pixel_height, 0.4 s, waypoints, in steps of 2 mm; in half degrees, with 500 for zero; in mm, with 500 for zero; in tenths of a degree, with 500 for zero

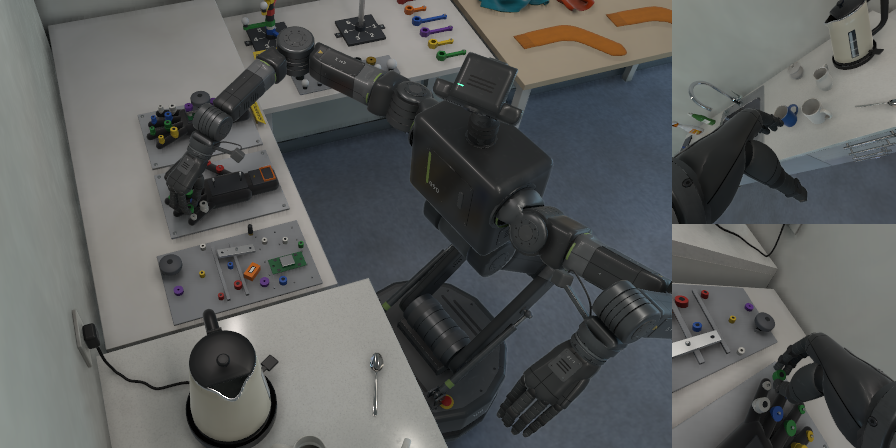R -312 1320 1089, -5 100 -6, -64 -7 -76, 11, tips 15 34 124, 24 59 126, 7 60 125, -10 42 56, -22 41 52. L 356 1050 480, 0 100 0, 83 0 55, 96, tips 15 12 123, 21 -106 124, 4 -106 125, -13 -107 122, -28 -104 102. Base. Camera 2250, 3 78 62, 100 -4 0

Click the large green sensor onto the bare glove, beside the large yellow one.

R187183463500500500489t502513496i498491497m500494498r500500500l500501499 L531395600500500500500
